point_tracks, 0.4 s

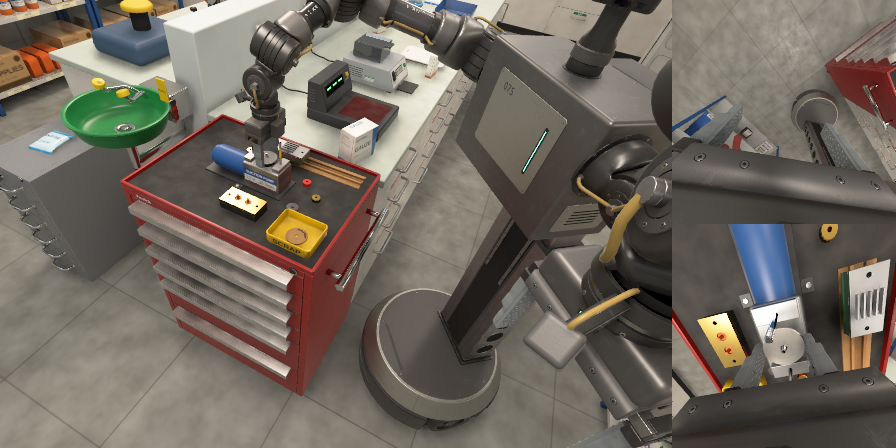R -180 -177 971, -10 69 71, 44 -61 65, 53. L 187 139 339, -10 69 72, -21 -72 66, 110. Camera 1576, 10 -69 -72
0: (264.5, 113.8, 0.886)
1: (258.1, 162.4, 0.947)
2: (273.9, 148.6, 0.995)
10: (627.5, 304.9, 0.254)
11: (503.9, 312.5, 0.383)
12: (587.4, 455.8, 0.296)

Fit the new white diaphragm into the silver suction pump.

0: (264.4, 116.7, 0.891)
1: (258.5, 164.4, 0.954)
2: (273.4, 151.3, 0.999)
10: (627.6, 305.1, 0.253)
11: (503.9, 312.5, 0.383)
12: (587.3, 455.9, 0.296)
